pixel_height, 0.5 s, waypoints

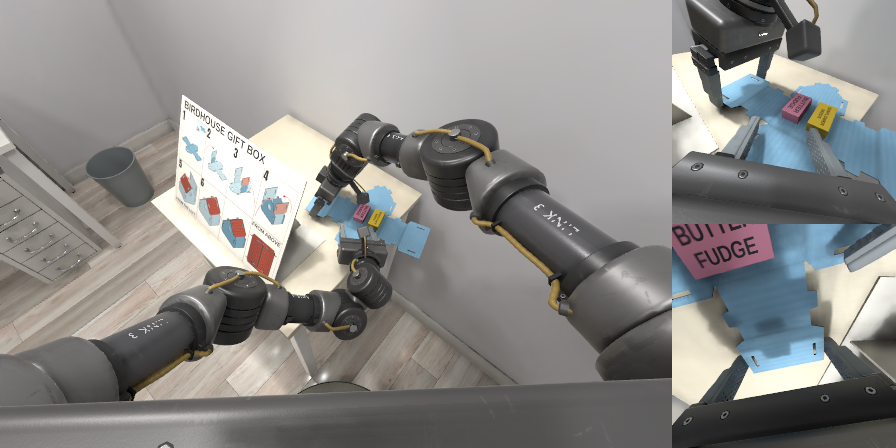R -37 669 545, -34 92 17, -45 0 -89, 103. L 55 670 440, -7 39 92, 98 18 0, 66. Base. Camera 692, 0 82 57, 100 0 0

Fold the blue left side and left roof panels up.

R327191062503500506499 L355230018499500502501 B500500500
